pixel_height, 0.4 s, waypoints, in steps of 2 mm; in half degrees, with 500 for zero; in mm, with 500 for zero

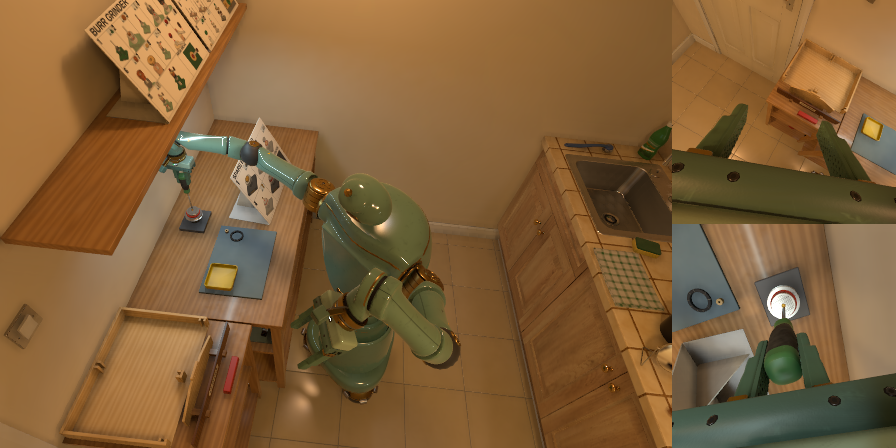R -524 1164 1149, -1 100 0, -98 -1 17, 29. L -12 779 325, -65 74 -16, -23 0 97, 76. Camera 2195, 6 77 64, 100 -7 0

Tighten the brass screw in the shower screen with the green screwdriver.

R183182510500504499471 L300343708500500500500
